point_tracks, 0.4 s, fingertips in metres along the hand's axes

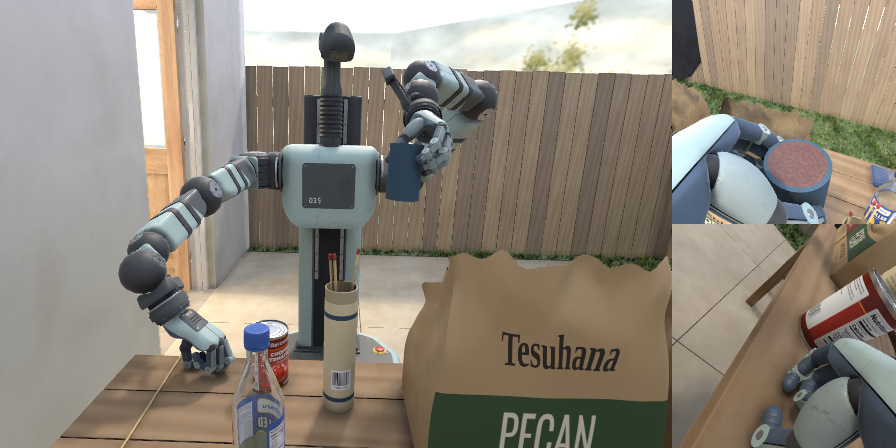R -218 252 707, -3 97 23, 98 7 -19, 9, tips 15 24 89, 15 54 90, 5 36 62, -8 34 56. L 108 -99 632, -60 70 -38, -67 -18 72, 45, tips 13 -9 105, 18 -66 105, 3 -66 105, -11 -63 102. Camera 408, 2 -97 -23
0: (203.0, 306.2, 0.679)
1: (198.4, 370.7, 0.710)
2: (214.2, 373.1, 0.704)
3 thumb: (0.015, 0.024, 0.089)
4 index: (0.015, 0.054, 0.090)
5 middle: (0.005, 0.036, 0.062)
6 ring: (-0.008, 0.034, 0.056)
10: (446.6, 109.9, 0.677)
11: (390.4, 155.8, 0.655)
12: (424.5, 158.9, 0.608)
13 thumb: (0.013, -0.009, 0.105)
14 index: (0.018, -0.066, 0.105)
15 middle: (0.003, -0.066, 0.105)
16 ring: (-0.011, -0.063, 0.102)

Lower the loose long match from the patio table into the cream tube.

0: (199.6, 301.3, 0.679)
1: (192.7, 365.2, 0.711)
2: (213.6, 368.2, 0.705)
3 thumb: (0.013, 0.019, 0.093)
4 index: (0.013, 0.063, 0.095)
10: (446.7, 110.3, 0.676)
11: (393.9, 156.8, 0.648)
12: (420.5, 159.3, 0.612)
13 thumb: (0.014, -0.045, 0.095)
14 index: (0.017, -0.045, 0.100)
15 middle: (0.003, -0.054, 0.102)
16 ring: (-0.010, -0.057, 0.101)
